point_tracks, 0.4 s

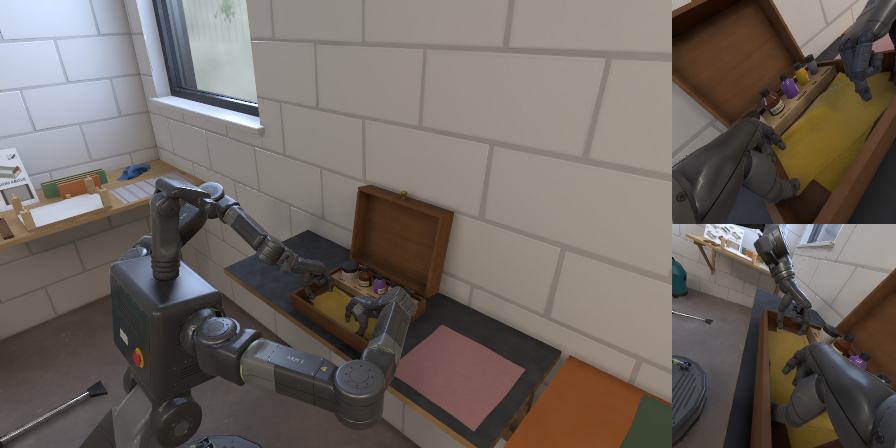R 48 297 1227, -29 81 51, -38 -59 71, 30, tips 15 15 124, 15 78 125, 6 44 74, -9 41 66, -21 39 59. L -48 222 1385, 26 88 38, -92 35 -18, 30, tips 15 -16 125, 15 -78 125, 6 -43 74, -10 -41 66, -21 -39 59. Base. Camera 861, -3 -89 -46
0: (364.9, 295.9, 1.165)
1: (355.1, 332.7, 1.209)
2: (348.0, 319.4, 1.245)
3: (0.015, 0.015, 0.124)
4: (0.015, 0.078, 0.125)
5: (0.006, 0.044, 0.074)
6: (-0.009, 0.041, 0.066)
7: (-0.021, 0.039, 0.059)
10: (309.6, 259.7, 1.339)
11: (313.0, 294.1, 1.380)
12: (327.2, 288.2, 1.389)
13: (0.015, -0.016, 0.125)
14: (0.015, -0.078, 0.125)
15: (0.006, -0.043, 0.074)
16: (-0.010, -0.041, 0.066)
17: (-0.021, -0.039, 0.059)
base: (0.000, 0.000, 0.000)

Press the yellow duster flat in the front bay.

0: (365.3, 297.5, 1.168)
1: (355.6, 334.2, 1.211)
2: (348.4, 320.8, 1.247)
3: (0.015, 0.016, 0.124)
5: (0.006, 0.043, 0.073)
7: (-0.022, 0.039, 0.059)
10: (309.6, 260.7, 1.340)
11: (312.9, 295.1, 1.381)
12: (327.5, 289.0, 1.391)
13: (0.016, -0.014, 0.125)
14: (0.015, -0.079, 0.125)
16: (-0.010, -0.041, 0.065)
17: (-0.022, -0.040, 0.058)
